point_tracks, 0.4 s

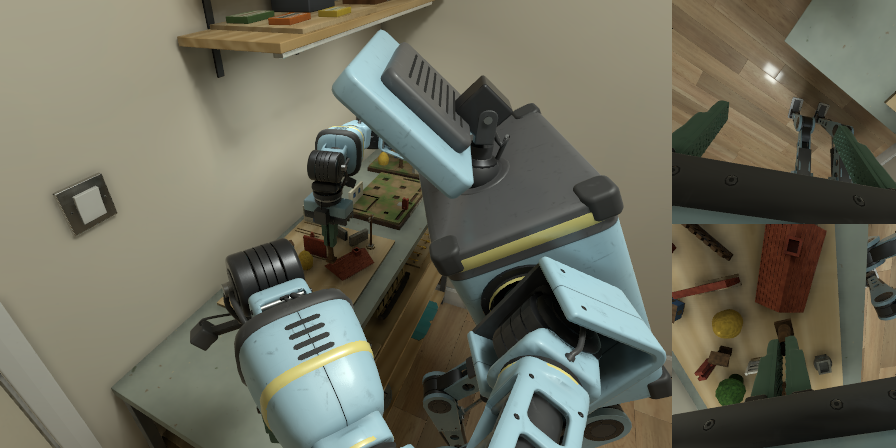R -14 43 1024, 4 83 56, 90 22 -39, 6. L -67 230 554, 5 83 55, 9 -56 83, 110. Base. Camera 741, -4 -83 -56
0: (327.1, 199.1, 0.957)
1: (324.9, 238.6, 1.029)
2: (333.9, 241.0, 1.019)
10: (274.8, 330.5, 0.488)
11: (294.3, 351.4, 0.608)
12: (276.3, 437.3, 0.500)
base: (0.000, 0.000, 0.000)

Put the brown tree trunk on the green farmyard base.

0: (339.7, 180.2, 1.031)
1: (337.8, 218.5, 1.102)
2: (344.4, 220.1, 1.095)
10: (274.9, 330.6, 0.488)
11: (294.4, 351.5, 0.608)
12: (276.4, 437.3, 0.501)
